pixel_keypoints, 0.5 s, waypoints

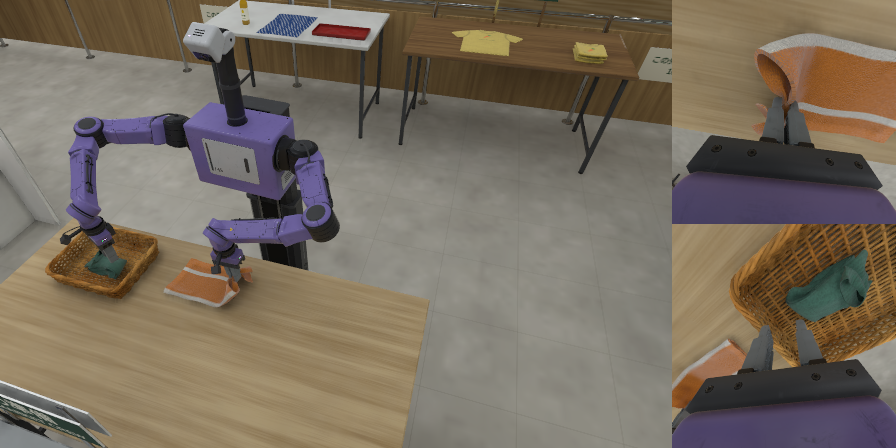R -772 106 1446, 2 72 70, -74 -46 49, 34. L -345 177 1443, 8 73 68, -95 -16 28, 9. Base. Camera 2010, -1 -72 -70

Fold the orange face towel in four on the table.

R261508500 L354519503365556500370557502 B500500500
